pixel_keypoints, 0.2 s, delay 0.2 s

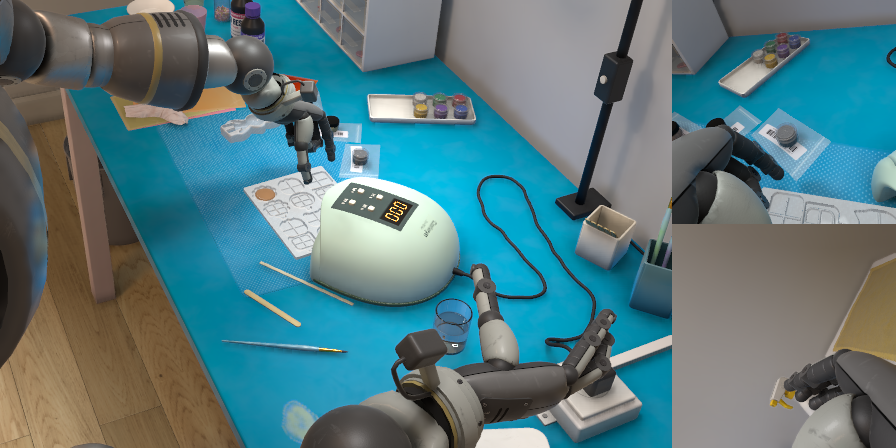R 154 57 701, 27 -70 66, 93 37 1, 81, tips 13 -10 103, 18 89 104, 3 90 105, -11 90 102, -24 88 86. L -23 -83 1315, 24 90 36, -40 43 -81, 46, tips 13 0 104, 13 -79 105, 5 -37 62, -9 -34 55, -18 -33 50. Camera 824, 6 -77 -64

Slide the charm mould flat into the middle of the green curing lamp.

R681815500 L465297506476433506496403508t500500500m500500500r500500499l500500500
